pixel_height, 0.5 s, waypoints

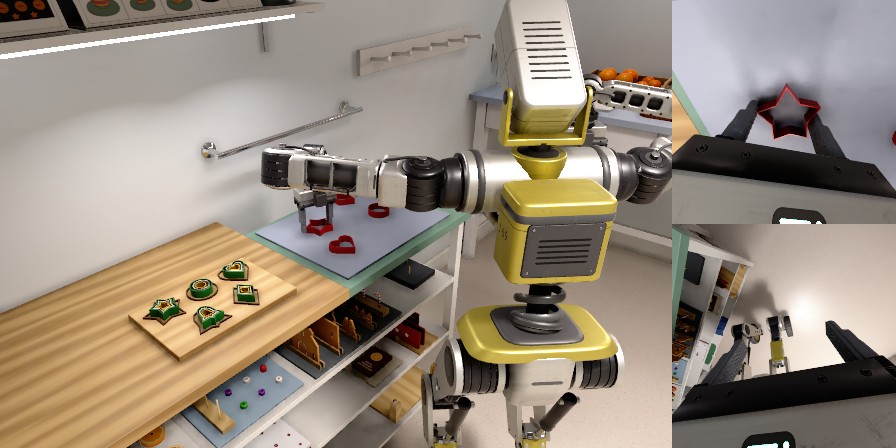R 594 521 1258, 0 100 0, 100 0 3, 110. L -74 696 1320, 0 100 0, 90 0 44, 69. Base. Camera 722, -1 47 88, 100 3 0

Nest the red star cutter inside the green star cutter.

L316219041500500500494 B500500500
